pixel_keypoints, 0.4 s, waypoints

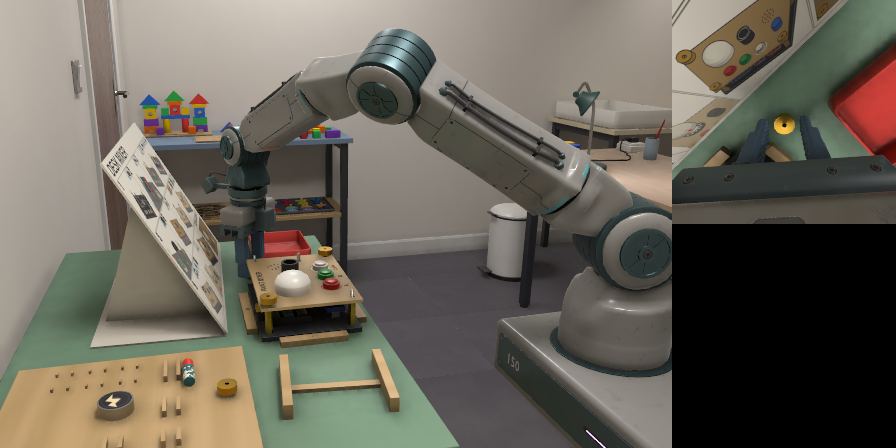R -155 78 1132, 0 96 29, 43 -26 86, 36. Base. Camera 423, 0 -96 -29

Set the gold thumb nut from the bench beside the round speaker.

R412473502406575502423560502 B500500500
